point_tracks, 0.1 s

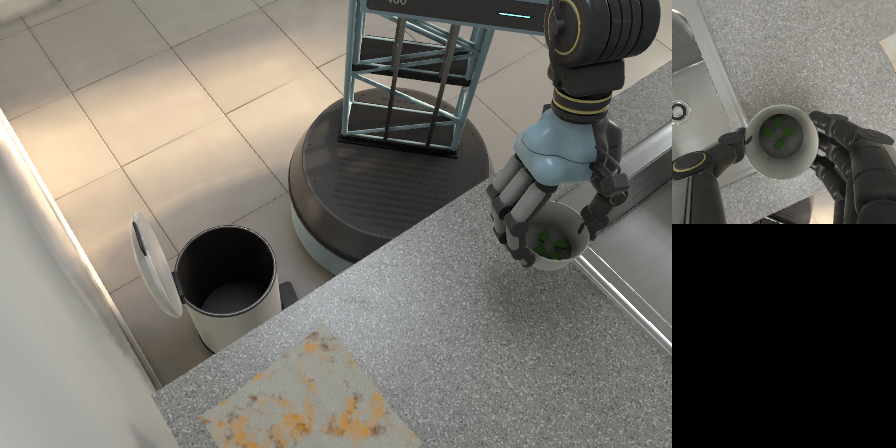R 276 11 786, 4 77 63, -99 13 -11, 79, tips 0 -55 176, 30 40 178, 0 47 178, -30 37 178. Camera 1684, 3 -51 -86
0: (566.9, 152.5, 0.710)
1: (583.9, 226.0, 0.791)
2: (511.5, 236.3, 0.781)
3: (0.000, -0.055, 0.176)
4: (0.030, 0.040, 0.178)
5: (0.000, 0.047, 0.178)
6: (-0.030, 0.037, 0.178)

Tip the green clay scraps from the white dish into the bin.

0: (563.8, 151.5, 0.711)
1: (575.7, 226.0, 0.791)
2: (514.1, 234.4, 0.782)
3: (0.000, -0.039, 0.175)
4: (0.030, 0.031, 0.177)
5: (0.000, 0.040, 0.178)
6: (-0.030, 0.028, 0.176)
